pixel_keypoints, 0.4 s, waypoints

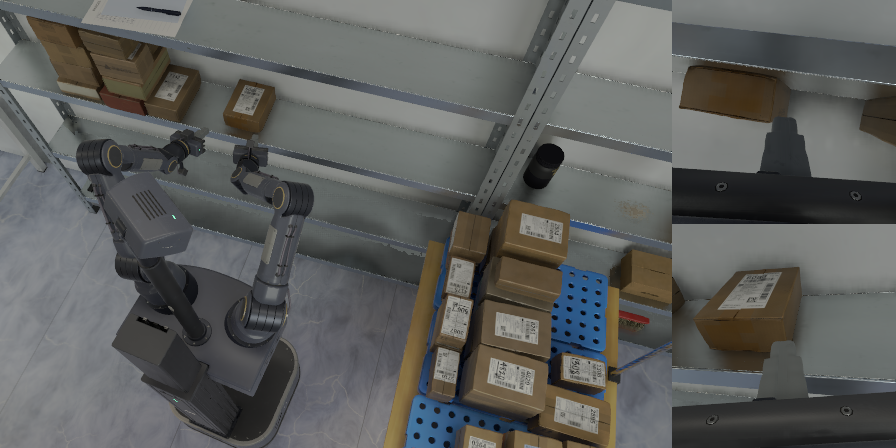R -278 -293 1844, 4 -70 71, 99 10 4, 0. L -461 -326 1884, 43 -55 71, -90 -35 26, 0. Base. Camera 2583, 2 -48 -87

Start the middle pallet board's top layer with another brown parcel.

R422387534424358534432359535 L359363525376339524382343523 B500500500
